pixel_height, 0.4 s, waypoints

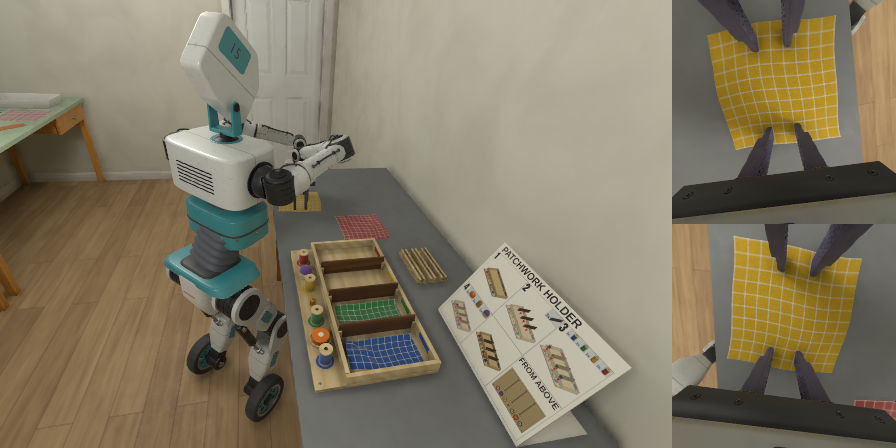R -112 802 1403, 0 100 0, 99 0 14, 39. L -132 802 1551, 0 100 0, -99 0 -14, 39. Base. Camera 803, 4 53 84, 100 -7 0

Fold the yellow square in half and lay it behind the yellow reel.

R299206000499500500495 L298191000500500500495 B500500500
